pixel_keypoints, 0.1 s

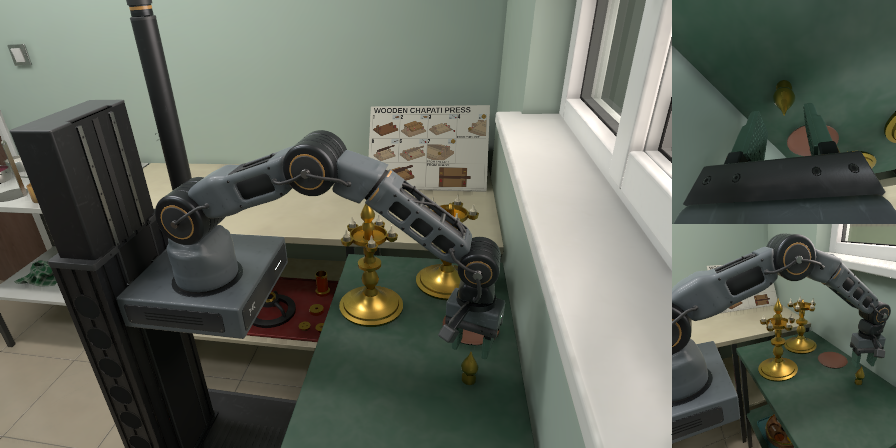R 265 233 931, 6 88 47, -86 -19 47, 47. Base. Camera 757, -6 -88 -47

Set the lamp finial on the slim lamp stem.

R638605503651687502617672503
